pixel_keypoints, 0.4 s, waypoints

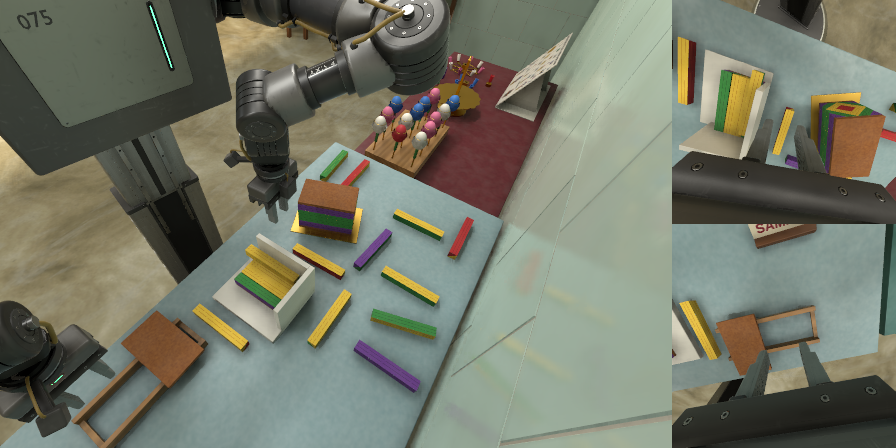R -390 258 514, -5 61 79, -56 64 -53, 42. L -131 -28 732, -4 62 79, 47 -68 56, 31. Base. Camera 741, 5 -61 -79

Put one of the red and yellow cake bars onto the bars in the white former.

R206710501275714501238767500 L507417565505460559504486551 B500500500
